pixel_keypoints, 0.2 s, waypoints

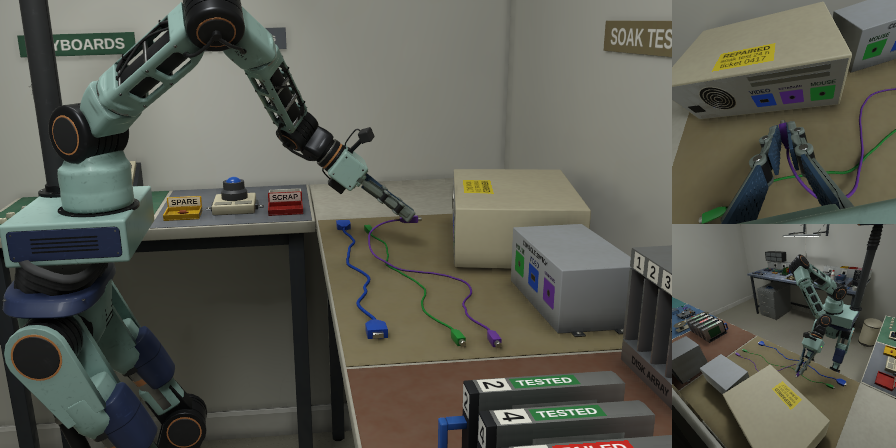R 142 -28 1452, 79 58 20, 3 28 -96, 12. Camera 481, -3 -96 -28

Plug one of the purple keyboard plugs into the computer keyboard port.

R541442506585493491585497499
